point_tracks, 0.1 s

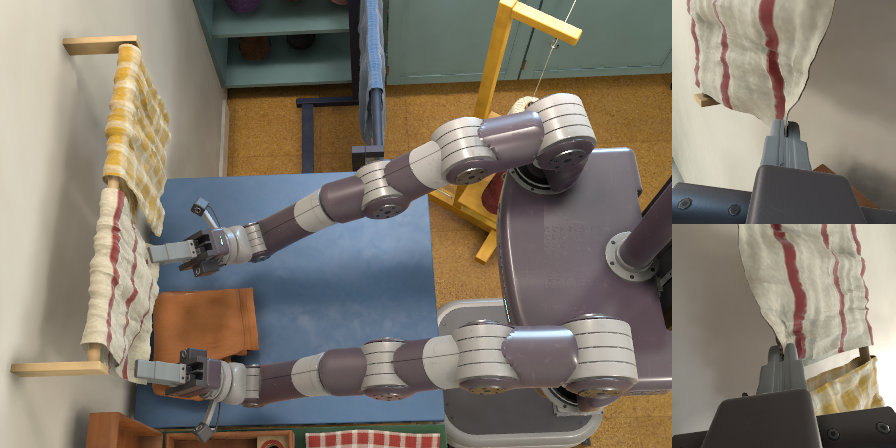R -307 53 1251, -69 8 -72, 66 -32 -67, 2. L -310 232 1175, -73 -25 -63, -68 32 66, 2. Base. Camera 2246, -5 -40 -91
0: (210.7, 247.0, 1.338)
1: (149.8, 256.3, 1.259)
2: (156.3, 252.5, 1.244)
10: (203.7, 378.3, 1.251)
11: (136.1, 370.5, 1.183)
12: (143.1, 367.8, 1.168)
base: (0.000, 0.000, 0.000)

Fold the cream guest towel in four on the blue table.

0: (211.0, 246.9, 1.338)
1: (150.0, 256.2, 1.259)
2: (156.9, 252.2, 1.243)
10: (204.1, 378.0, 1.251)
11: (136.5, 370.3, 1.183)
12: (143.8, 367.5, 1.168)
